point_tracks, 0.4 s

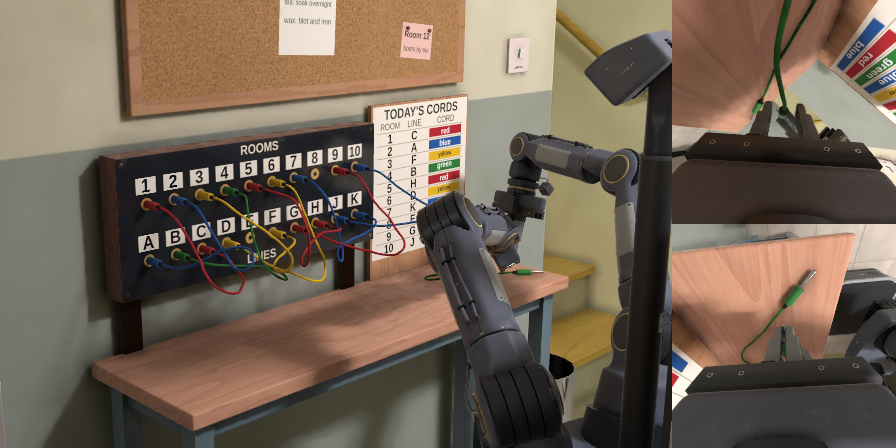R 392 52 2144, -18 98 5, 70 17 -70, 5. L 362 65 2116, 19 25 95, -44 -84 31, 33. Base. Camera 630, 0 -97 -24
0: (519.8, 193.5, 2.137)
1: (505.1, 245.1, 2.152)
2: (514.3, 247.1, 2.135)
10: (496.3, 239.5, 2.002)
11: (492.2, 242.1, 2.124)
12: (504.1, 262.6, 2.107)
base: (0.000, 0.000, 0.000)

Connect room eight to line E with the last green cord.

0: (519.9, 193.5, 2.137)
1: (506.0, 245.2, 2.151)
2: (513.4, 246.9, 2.137)
10: (496.5, 239.5, 2.002)
11: (496.0, 248.5, 2.118)
12: (500.6, 256.3, 2.112)
